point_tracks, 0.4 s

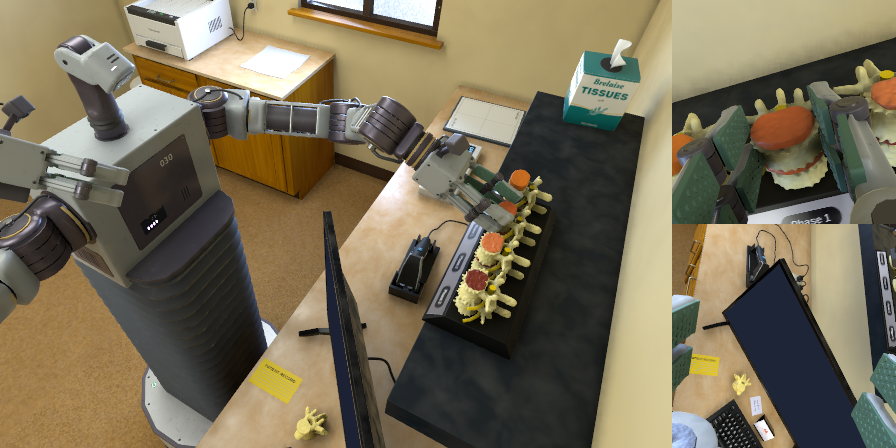R -329 -58 646, 69 19 69, 68 15 -72, 112. L 270 -25 731, 80 60 -4, -50 63 -60, 45. Camera 1957, -1 -68 -73
0: (9.9, 159.3, 0.563)
1: (96.0, 179.7, 0.693)
2: (124.1, 187.9, 0.598)
10: (440.0, 164.6, 0.735)
11: (493.3, 220.2, 0.711)
12: (504.2, 196.2, 0.750)

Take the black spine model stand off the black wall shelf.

0: (10.7, 157.7, 0.564)
1: (96.5, 178.5, 0.695)
2: (124.5, 186.3, 0.600)
10: (433.4, 142.5, 0.775)
11: (484.8, 193.2, 0.753)
12: (494.3, 172.4, 0.791)
